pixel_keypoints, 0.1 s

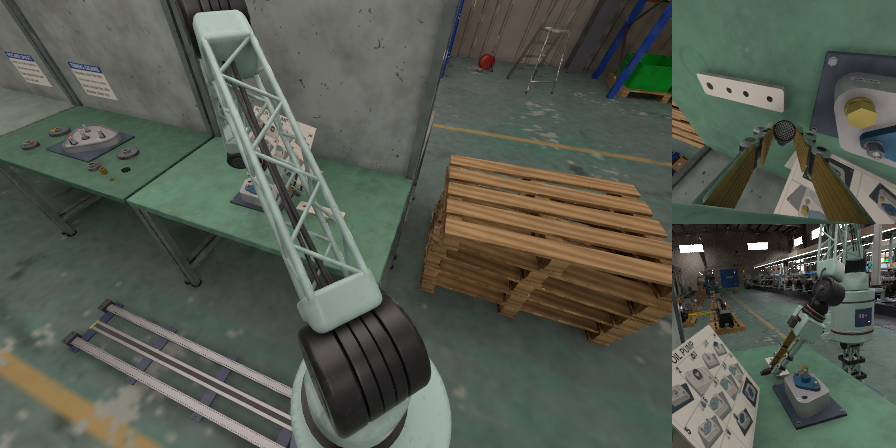R -182 -156 1247, 46 28 84, -85 -13 51, 40. Base. Camera 859, 0 -70 -72

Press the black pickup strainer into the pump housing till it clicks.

R441422477461436486452440477
